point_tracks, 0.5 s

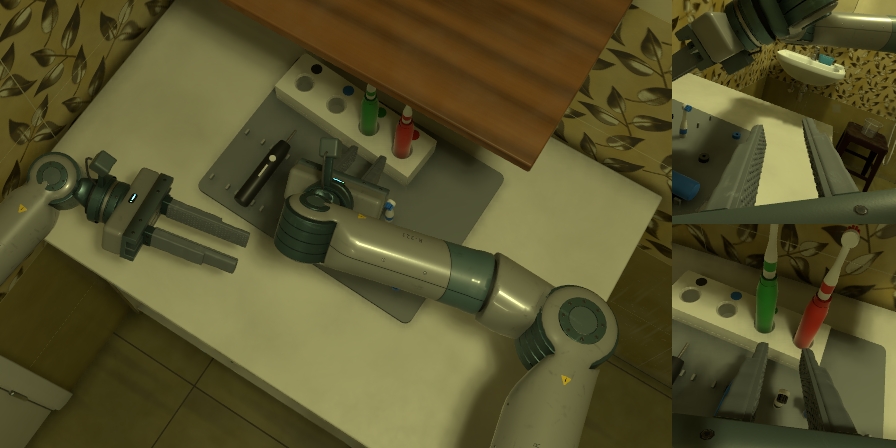R 44 -94 1264, 30 -38 87, 92 35 -17, 34. L -141 36 1176, 93 37 2, -26 68 -69, 40. Base. Camera 2109, 0 -34 -94
0: (340.3, 187.7, 1.159)
1: (347.7, 153.4, 1.268)
2: (381.3, 165.6, 1.259)
10: (151.8, 217.4, 1.174)
11: (225.6, 264.7, 1.155)
12: (240.2, 234.3, 1.196)
base: (0.000, 0.000, 0.000)

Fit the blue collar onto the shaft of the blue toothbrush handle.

0: (368.1, 223.3, 1.146)
1: (358.4, 191.9, 1.260)
2: (394.5, 196.7, 1.254)
10: (175.8, 219.9, 1.168)
11: (259.4, 251.8, 1.196)
12: (255.3, 221.8, 1.237)
